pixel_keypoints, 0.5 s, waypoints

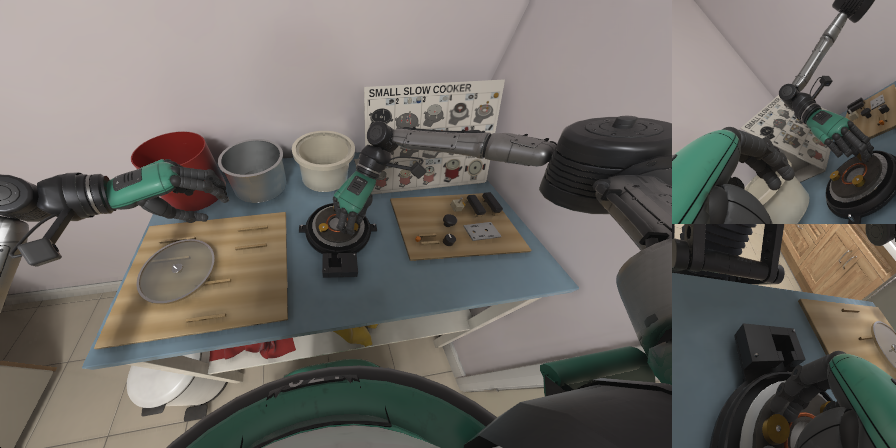R 48 1 588, -1 62 78, -64 60 -48, 28, tips 15 25 125, 24 68 125, 6 68 125, -10 40 66, -22 39 59. L -239 -34 426, 50 28 82, -72 66 21, 46, tips 15 -16 125, 24 -77 125, 6 -77 125, -10 -40 66, -21 -39 60. Base. Head -9 48. Camera 513, 1 -62 -79

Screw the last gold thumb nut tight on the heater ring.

R521449500521495490515503510t500508499i500493500m500494500r500500499l500500500 L297429502363490503386453500t500501500i500501500m500501500r500500500l500500500 B500500500
